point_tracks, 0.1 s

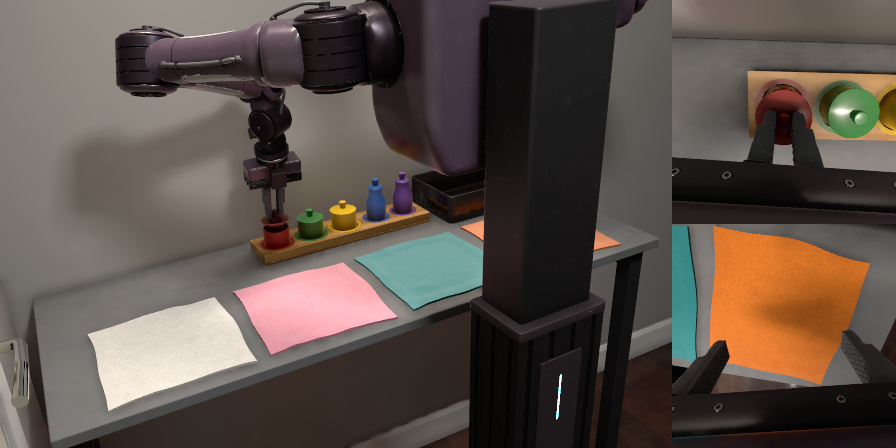R 432 -124 1417, 2 92 39, 77 -26 58, 110. L -132 -32 1418, -2 82 58, 92 -21 32, 15. Base. Camera 646, -7 -91 -41
0: (543.9, 108.8, 1.370)
1: (519.5, 171.1, 1.379)
2: (555.7, 158.1, 1.455)
10: (270.9, 159.0, 1.349)
11: (280.8, 206.5, 1.424)
12: (265.3, 209.8, 1.413)
base: (0.000, 0.000, 0.000)

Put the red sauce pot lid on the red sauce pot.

10: (270.9, 160.7, 1.350)
11: (280.3, 208.2, 1.425)
12: (265.9, 211.3, 1.414)
